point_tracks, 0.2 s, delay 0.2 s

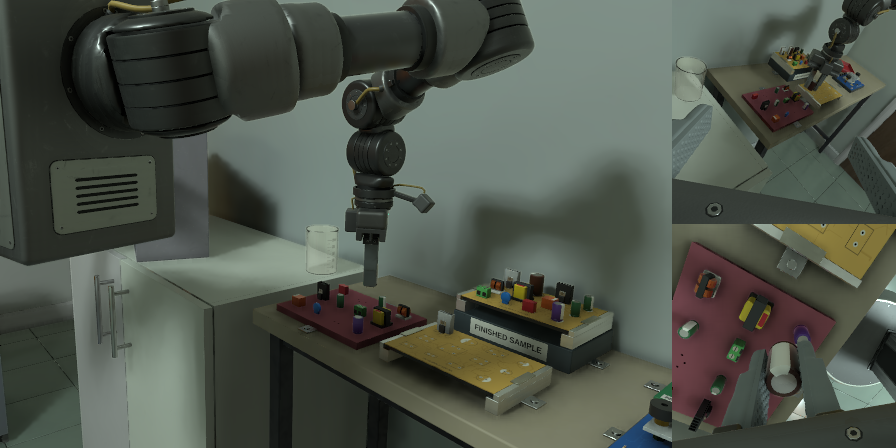R 58 88 940, -3 98 20, -12 20 -97, 23. L -428 -193 1118, 94 34 -11, -12 3 -99, 110. Base. Camera 387, 3 -98 -21
0: (372.6, 205.2, 0.916)
1: (370.3, 271.5, 0.961)
2: (368.7, 278.9, 0.920)
10: (68.8, 108.2, 1.131)
11: (104.5, 122.0, 1.054)
12: (137.1, 131.4, 1.183)
base: (0.000, 0.000, 0.000)

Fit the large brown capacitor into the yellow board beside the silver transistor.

0: (399.5, 206.0, 0.895)
1: (388.9, 274.5, 0.935)
2: (403.7, 280.7, 0.904)
10: (68.6, 108.0, 1.131)
11: (104.2, 121.9, 1.054)
12: (136.9, 131.2, 1.183)
